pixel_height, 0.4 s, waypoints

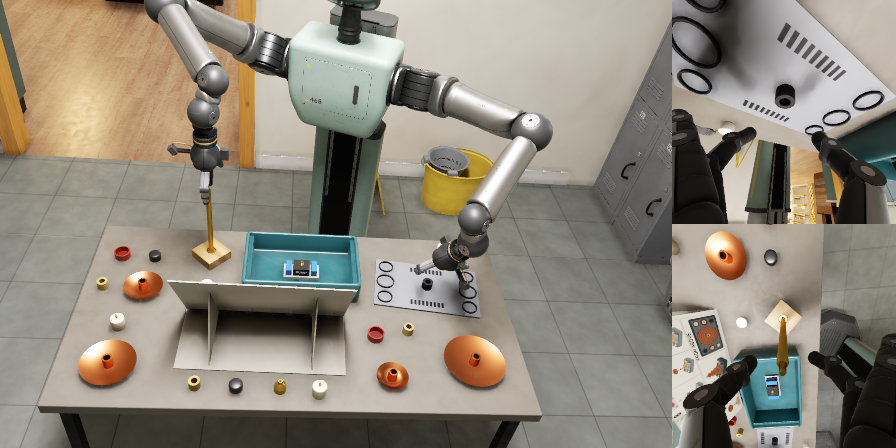R -247 995 1271, 0 100 0, -4 0 100, 59, tips 0 -41 145, 23 102 130, 0 36 147, -23 102 130. L 381 1157 1197, -20 86 47, -91 0 -40, 63, tips 0 41 145, 23 -100 131, 0 -40 147, -23 -102 129. Base. Camera 1245, 6 65 76, 100 -9 0

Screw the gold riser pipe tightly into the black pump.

R208203200500500500486t500508500i500500500m500492500r500501499 L431266089500500500501t500500500i500498498m500500500r500499500 B500500500
